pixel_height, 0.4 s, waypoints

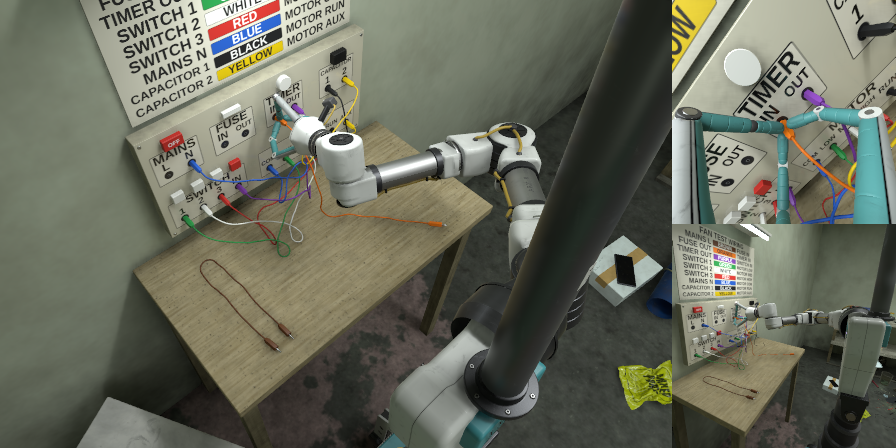R -132 786 906, -53 34 78, 38 91 -14, 8, tips 0 -7 165, 11 4 168, -11 5 168. Base. Camera 1036, 1 80 60, 100 -1 0

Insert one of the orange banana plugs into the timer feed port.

R279118253524489521514t500490503i504506499m497504499 B500500500
